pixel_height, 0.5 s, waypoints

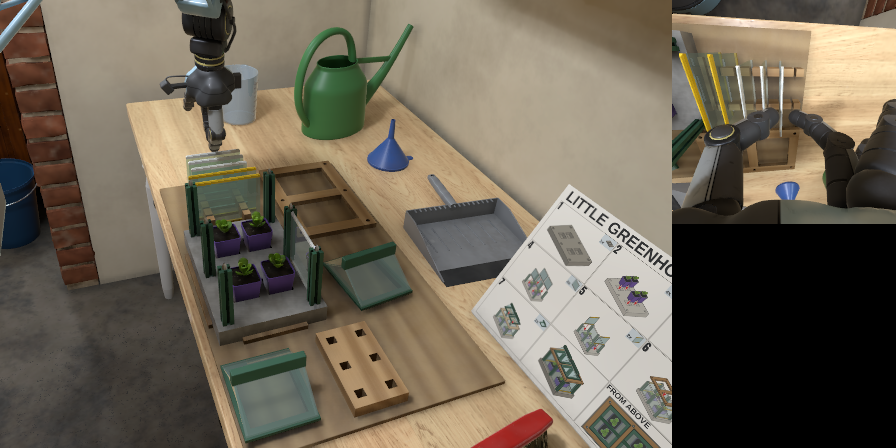R -237 622 1197, -4 99 11, -37 -11 92, 12, tips 0 -19 176, 30 124 157, 0 17 178, -30 122 159. Base. Camera 787, 4 57 82, 100 -6 0

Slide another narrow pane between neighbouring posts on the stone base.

R211148131501498501501t500500500i500500500m500500500r500504496 B500500500
